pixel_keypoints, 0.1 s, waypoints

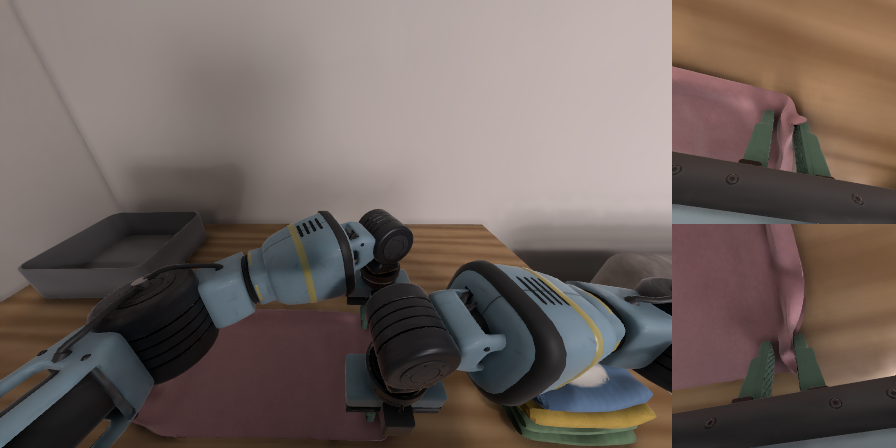R 67 276 331, -1 83 56, 100 1 -1, 22. L 75 201 463, -1 88 48, 100 1 0, 22. Base. Head 0 30. Camera 1179, 0 -87 -50

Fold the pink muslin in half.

R554724509528778506559779506 L540579503546645502523644502 B500500500 E501498
